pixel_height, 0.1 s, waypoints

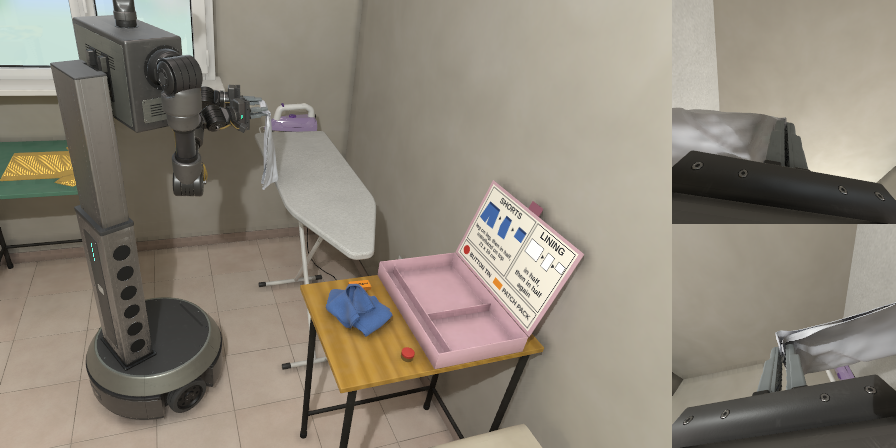R -220 653 1826, 80 1 60, 0 100 -1, 8. L -253 649 1927, 99 0 17, 0 -100 0, 2. Base. Camera 1049, 5 53 85, 100 -9 0

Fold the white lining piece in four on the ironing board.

R260113387500500500498 L255102391500500500498 B500500500
